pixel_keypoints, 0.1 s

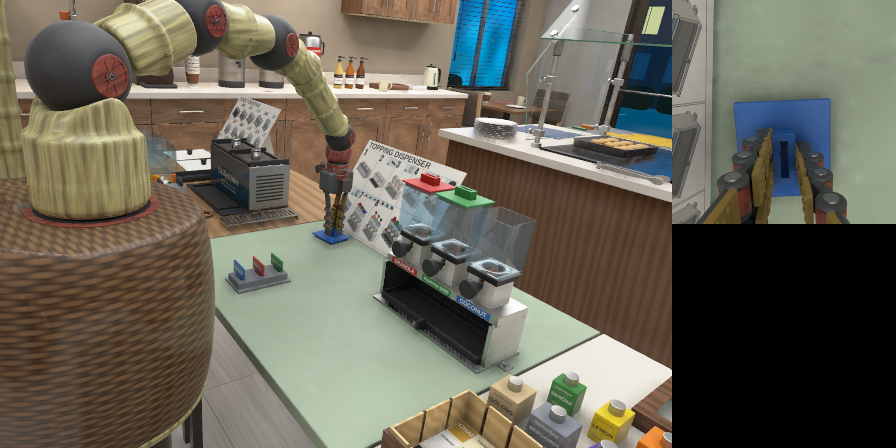R -12 12 1470, -8 93 36, -75 18 -64, 17. Base. Camera 1337, 8 -93 -36

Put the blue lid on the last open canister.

R500433492500489490493491494 B500500500
